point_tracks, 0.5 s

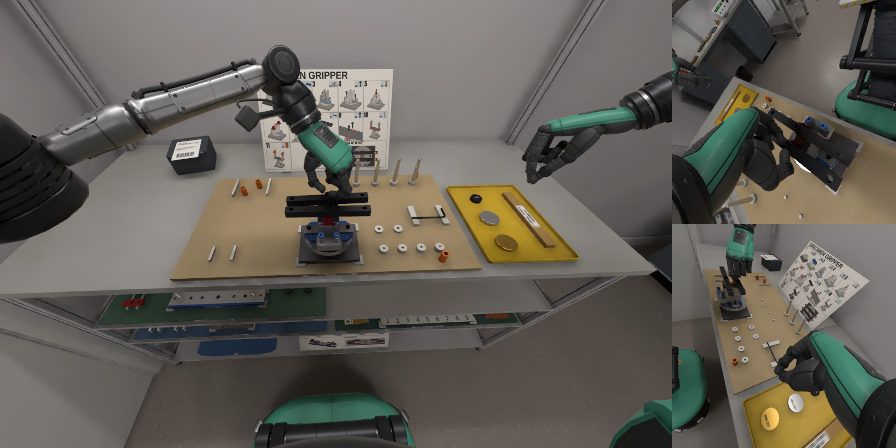R 374 -88 423, -24 81 53, -73 -51 45, 0, tips 10 46 123, 21 48 123, 6 44 68, -10 41 60, -22 41 54. L -17 -60 463, -7 64 77, -89 -38 24, 1, tips 17 -34 106, 19 -57 108, 7 -44 67, -10 -41 59, -22 -41 53. Base. Head -3 40. Camera 457, 1 -67 -74
0: (585.9, 107.2, 0.359)
1: (538.9, 178.4, 0.419)
2: (526.9, 174.0, 0.428)
3: (0.010, 0.046, 0.123)
4: (0.021, 0.048, 0.123)
5: (0.006, 0.044, 0.068)
6: (-0.010, 0.041, 0.060)
7: (-0.022, 0.041, 0.054)
10: (329.7, 140.6, 0.370)
11: (322.4, 192.2, 0.465)
12: (331.5, 195.8, 0.460)
13: (0.017, -0.034, 0.106)
14: (0.019, -0.057, 0.108)
15: (0.007, -0.044, 0.067)
16: (-0.010, -0.041, 0.059)
17: (-0.022, -0.041, 0.053)
base: (0.000, 0.000, 0.000)
head: (-0.052, 0.696)

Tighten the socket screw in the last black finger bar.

0: (585.7, 107.0, 0.359)
1: (538.8, 178.4, 0.419)
2: (526.6, 173.9, 0.428)
3: (0.011, 0.046, 0.123)
5: (0.006, 0.044, 0.067)
7: (-0.021, 0.041, 0.054)
10: (329.1, 139.7, 0.374)
11: (320.0, 195.2, 0.460)
12: (331.8, 193.7, 0.466)
13: (0.017, -0.032, 0.106)
14: (0.018, -0.060, 0.108)
15: (0.007, -0.044, 0.071)
16: (-0.010, -0.041, 0.061)
17: (-0.022, -0.040, 0.055)
